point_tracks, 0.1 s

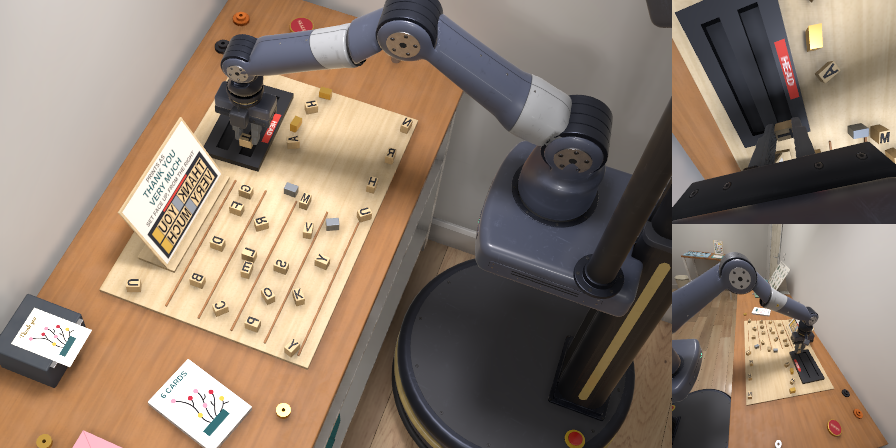R -177 -178 1961, -4 54 84, 95 29 -14, 24. Base. Camera 1617, 4 -55 -84
0: (244.4, 95.1, 1.860)
1: (236.1, 131.2, 1.964)
2: (256.8, 137.3, 1.958)
base: (0.000, 0.000, 0.000)

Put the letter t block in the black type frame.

0: (249.1, 100.0, 1.867)
1: (238.7, 135.1, 1.969)
2: (254.9, 140.7, 1.967)
